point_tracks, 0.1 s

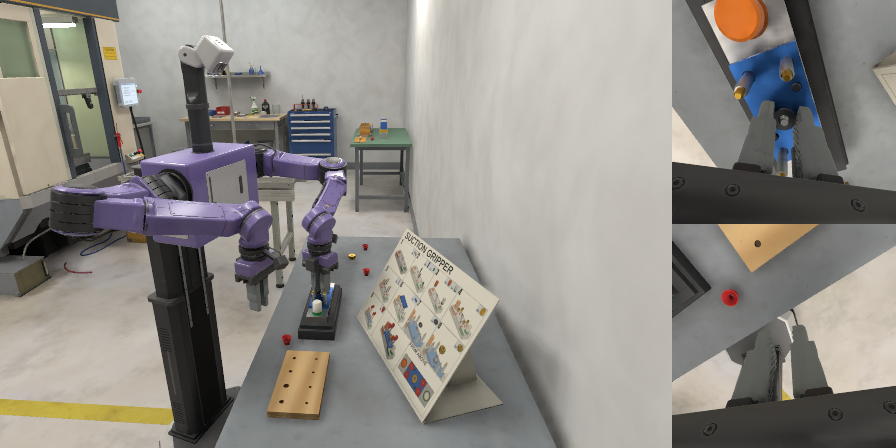R -186 190 1042, 2 94 34, -47 31 -83, 18. L -44 193 1257, 2 94 34, 81 18 -56, 20. Base. Camera 689, -2 -94 -34
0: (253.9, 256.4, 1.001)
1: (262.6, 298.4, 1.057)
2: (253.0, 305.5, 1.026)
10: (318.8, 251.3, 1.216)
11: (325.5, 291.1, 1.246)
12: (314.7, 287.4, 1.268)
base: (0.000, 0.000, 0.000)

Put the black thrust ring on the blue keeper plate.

0: (254.0, 256.3, 1.001)
1: (262.7, 298.3, 1.057)
2: (253.1, 305.5, 1.026)
10: (318.9, 253.1, 1.218)
11: (327.7, 293.4, 1.244)
12: (312.9, 288.3, 1.274)
